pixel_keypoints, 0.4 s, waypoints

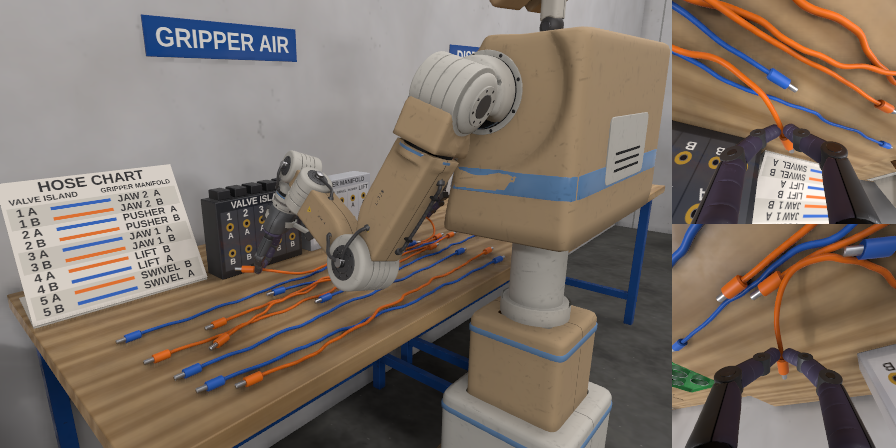R 269 -32 1404, -7 76 65, -97 9 -21, 2, tips 0 -12 147, 0 6 148. L -164 91 1008, -40 85 35, -26 26 -93, 2, tips 0 7 147, 0 -11 148. Base. Camera 416, -3 -96 -27

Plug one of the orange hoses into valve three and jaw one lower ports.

R595435500588483499585483501t500508497i500488495 L444491500422562503425559497t500491496i500513495 B501511500
